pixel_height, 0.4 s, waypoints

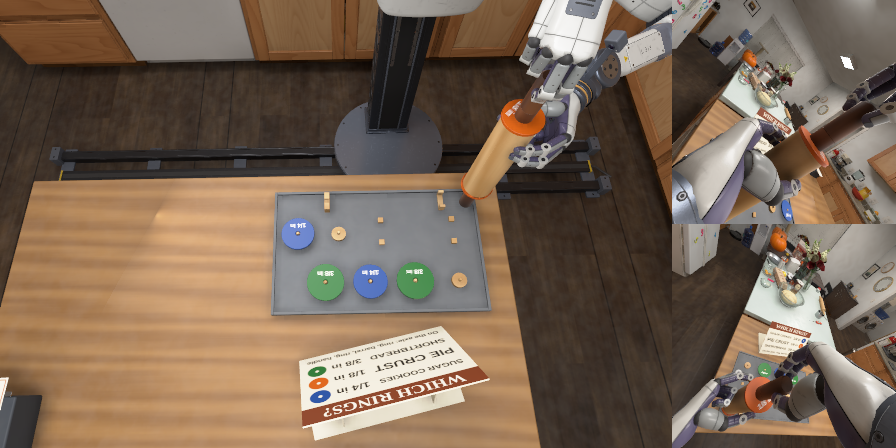R 288 461 382, 1 100 0, -28 1 -96, 20, tips 15 29 124, 24 63 125, 6 64 125, -10 42 56, -22 42 51. L 292 594 383, -98 0 -20, -20 0 98, 52, tips 15 -14 124, 25 -81 126, 7 -82 125, -10 -43 56, -22 -42 51. Base. Camera 880, 0 94 35, 100 0 0

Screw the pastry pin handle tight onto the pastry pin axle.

R547082419500570500487t500500499i500501500m500501500r500499500l501499500 L512136284500500500485t500460487i498520497m500521495r500501500l500500500 B500500500
